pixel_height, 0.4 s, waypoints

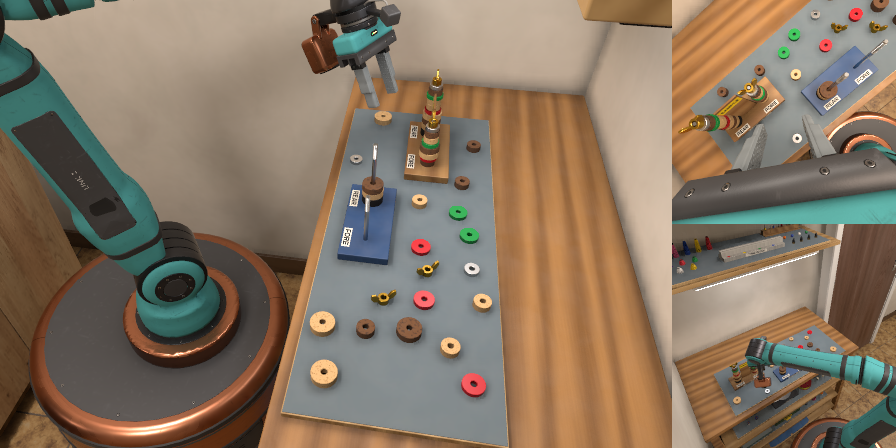R 83 533 864, 34 90 -26, -60 0 -80, 50. Camera 712, 0 71 71, 100 0 0

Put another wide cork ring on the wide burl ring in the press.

R383095081501499500500
